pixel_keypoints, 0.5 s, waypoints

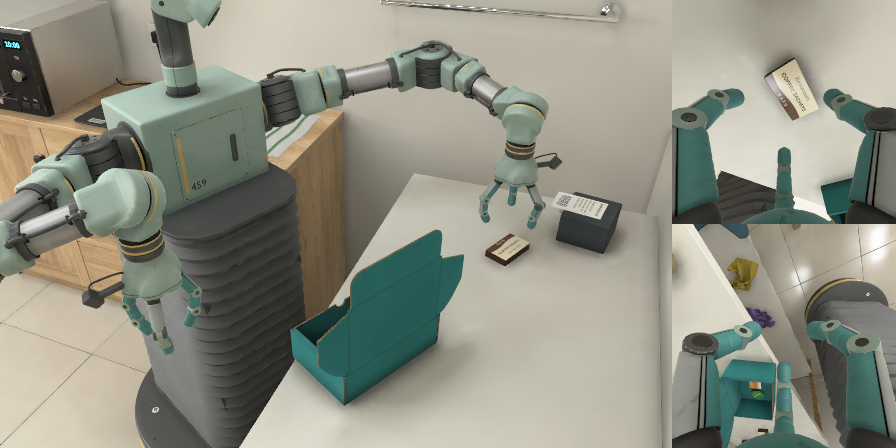R -264 167 947, 8 85 52, -22 -49 84, 56, tips 0 -36 146, 31 18 146, -31 18 147. L 390 -24 1351, 3 83 56, 67 40 -63, 94, tips 0 55 147, 48 -28 147, -48 -27 147. Base. Camera 848, -3 -83 -56

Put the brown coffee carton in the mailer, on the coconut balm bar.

R314564500331681498332633502t500500500i500500500m500500500 L676435513692520511648488514t500501500i501499500m499499500 B500500500
